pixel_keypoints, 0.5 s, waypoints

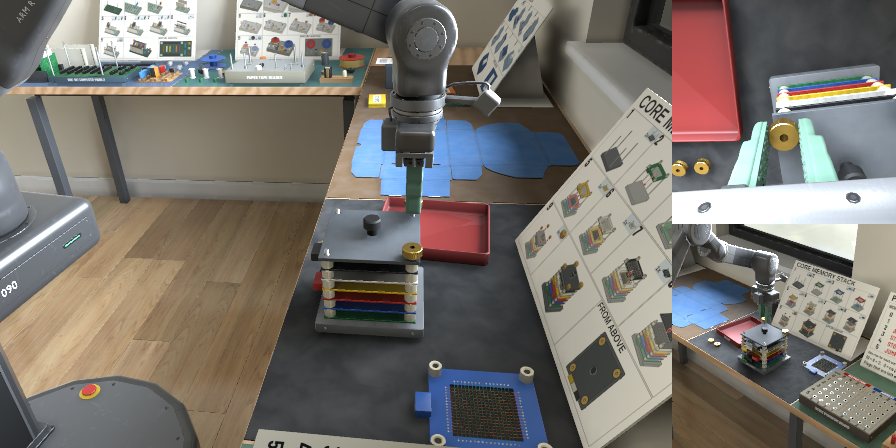R 109 -35 753, 4 86 50, -17 50 -85, 23. Base. Camera 1241, -4 -86 -50

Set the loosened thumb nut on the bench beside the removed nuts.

R577283473582408464566419487 B500500500
